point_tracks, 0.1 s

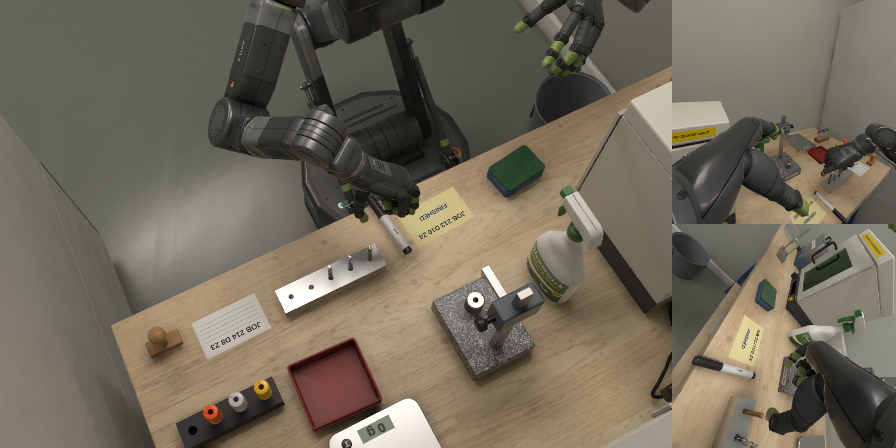R 89 -18 1268, 8 71 70, 99 -16 6, 45, tips 15 6 121, 15 88 122, 6 43 74, -10 40 66, -21 39 59. L 311 -279 1140, -64 65 41, -21 -66 72, 96, tips 15 12 123, 21 -106 124, 4 -106 125, -13 -107 122, -28 -104 102. Camera 1284, -4 -42 -91
0: (384.7, 158.8, 1.184)
1: (368.3, 215.6, 1.266)
2: (404.9, 209.6, 1.270)
3: (0.015, 0.006, 0.121)
4: (0.015, 0.088, 0.122)
5: (0.006, 0.043, 0.074)
6: (-0.010, 0.040, 0.066)
7: (-0.021, 0.039, 0.059)
10: (595.2, -16.9, 1.090)
11: (520.2, 26.4, 1.182)
12: (550.4, 62.2, 1.098)
13: (0.015, 0.012, 0.123)
14: (0.021, -0.106, 0.124)
15: (0.004, -0.106, 0.125)
16: (-0.013, -0.107, 0.122)
17: (-0.028, -0.104, 0.102)

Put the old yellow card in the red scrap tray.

0: (414.8, 144.8, 1.197)
1: (404.1, 203.2, 1.279)
2: (437.2, 189.4, 1.288)
4: (0.015, 0.089, 0.122)
7: (-0.022, 0.040, 0.059)
10: (595.3, -16.9, 1.091)
11: (520.3, 26.4, 1.182)
12: (550.5, 62.1, 1.097)
